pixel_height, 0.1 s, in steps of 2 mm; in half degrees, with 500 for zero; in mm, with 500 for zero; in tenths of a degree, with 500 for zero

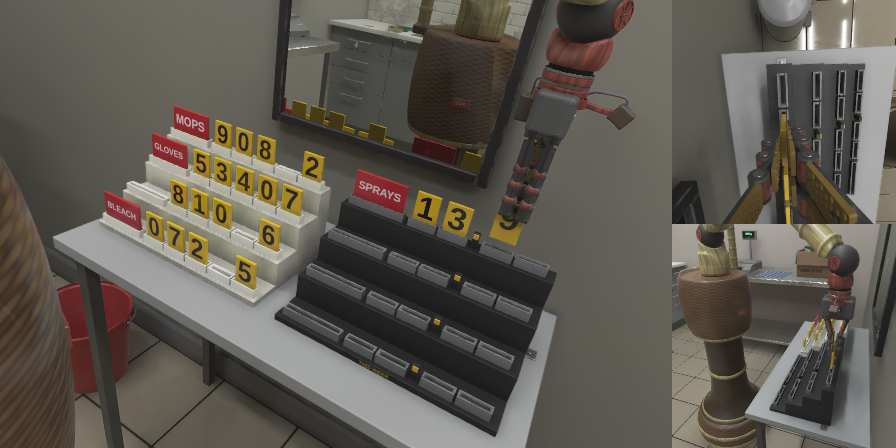R 319 281 626, -1 100 1, -51 1 -86, 5. Base. Camera 1272, 7 49 87, 99 -13 0

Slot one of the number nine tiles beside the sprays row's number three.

R516206495500500500495
